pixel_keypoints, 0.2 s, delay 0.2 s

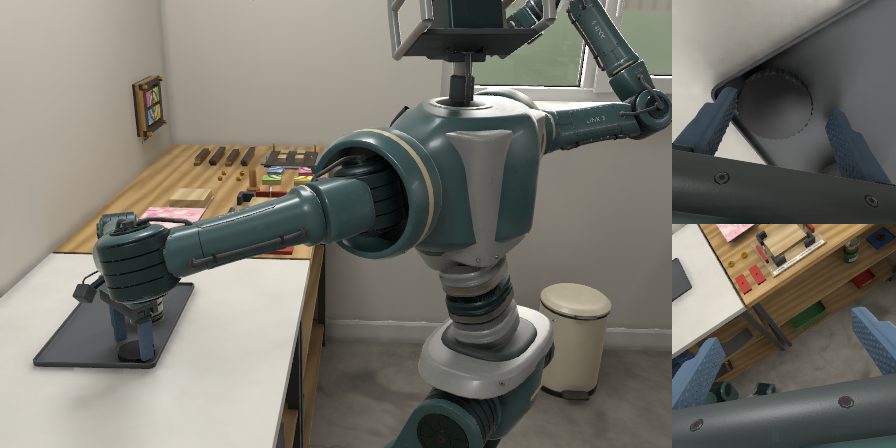R 331 -377 1429, -70 52 49, 41 -27 87, 110. L -353 207 1139, -1 94 35, -72 -25 65, 77. Base. Camera 633, 1 -93 -36

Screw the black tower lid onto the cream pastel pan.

R695187500 L290586505283663504312693505 B500500500
